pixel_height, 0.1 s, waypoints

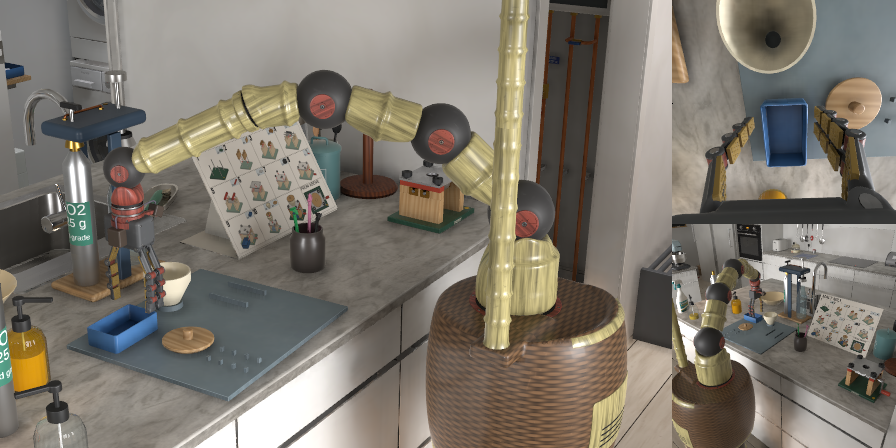R -410 907 1910, 0 100 0, 86 0 -50, 90. Base. Camera 990, 0 36 93, 100 0 0

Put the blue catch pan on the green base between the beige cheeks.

R135296083500500500500 B500500500
